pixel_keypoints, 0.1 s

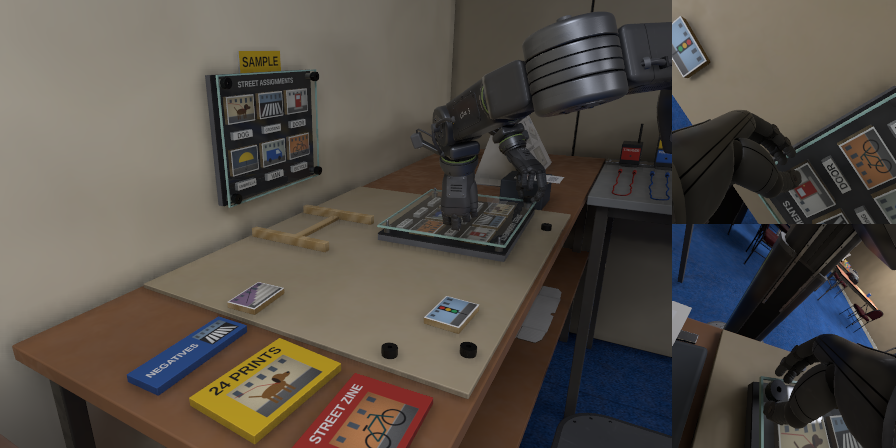R 473 -70 1202, 2 95 32, 47 28 -84, 29, tips 13 19 104, 20 61 105, 5 61 105, -8 34 56, -18 33 50. L 233 -21 954, 32 33 89, 17 -94 29, 14, tips 13 -26 104, 20 -52 105, 6 -53 106, -8 -34 55, -18 -33 50. Base. Camera 394, -2 -95 -32

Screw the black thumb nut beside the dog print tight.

R696383499681455491699457508t500503499i500499500m500499500r500500500l500500500 L610446500t500500500i500500500m500500500r500500500l500500500 B500500500
